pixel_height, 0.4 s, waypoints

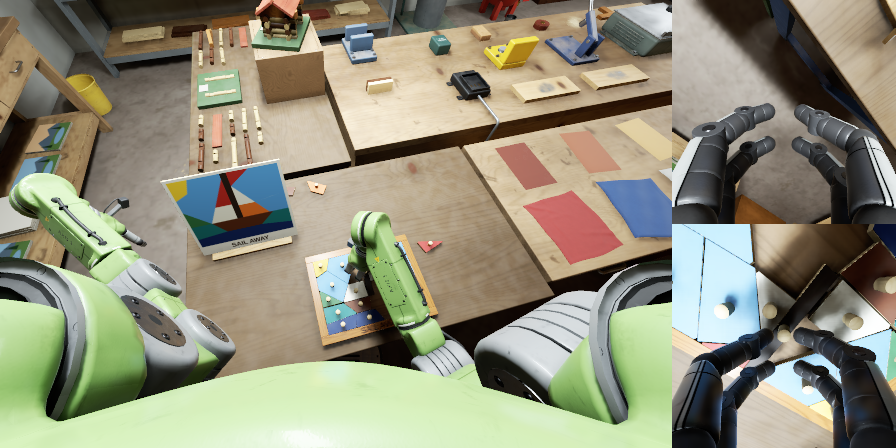R 77 746 249, 0 100 0, -59 0 -81, 18, tips 18 -17 147, 18 17 147, -18 17 146, -18 -17 147. L -587 677 288, 0 100 0, 87 0 -49, 17, tips 18 17 146, 18 -16 146, -18 -16 146, -18 16 146. Base. Head 0 62. Camera 787, 0 88 47, 100 0 0

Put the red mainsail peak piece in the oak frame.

R367253070500501500499t500500500i500500500m500501500r500499500 L132245110500501500499t500500500i500500500m500501500r500500500 B500500500 E501499
